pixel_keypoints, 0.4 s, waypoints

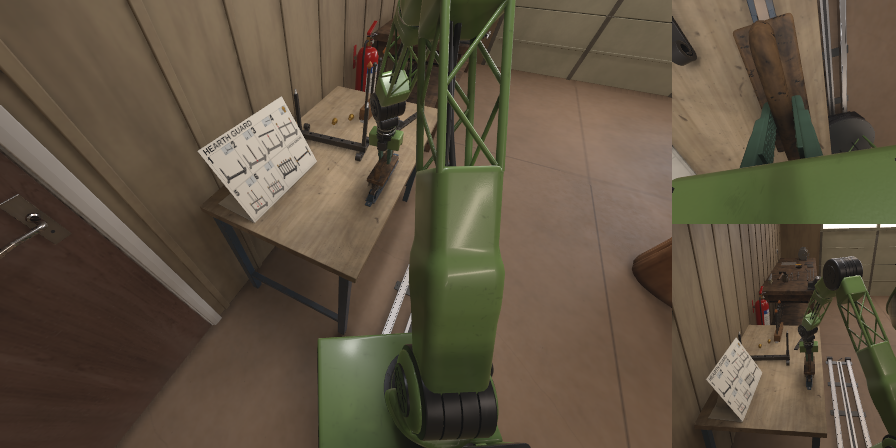R 191 -241 1001, 12 55 83, 89 31 -34, 21. Base. Camera 1487, 0 -62 -78

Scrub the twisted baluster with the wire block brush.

R550368510545405505550407512 B501500500
